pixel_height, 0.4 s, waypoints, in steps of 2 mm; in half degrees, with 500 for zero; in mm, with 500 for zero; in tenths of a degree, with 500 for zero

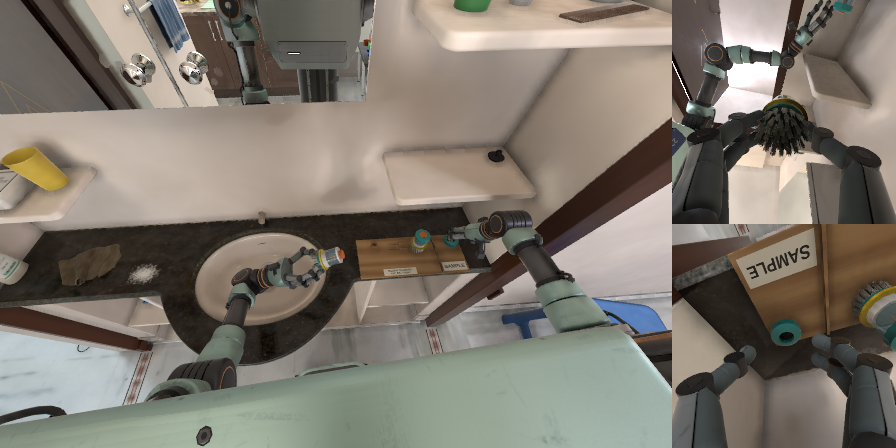R 451 713 440, 1 93 38, -98 -6 18, 62, tips 0 -40 146, 12 39 146, -12 39 147. L -53 594 293, 92 -38 12, -6 18 98, 39, tips 0 28 145, 12 -28 146, -12 -28 146. Base. Camera 1604, 0 82 58, 100 0 0

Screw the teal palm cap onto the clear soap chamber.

R452237415500500500501t500499500i500500500m500500500 L316260505500500500486t500475491i500519494m500518495 B500500500
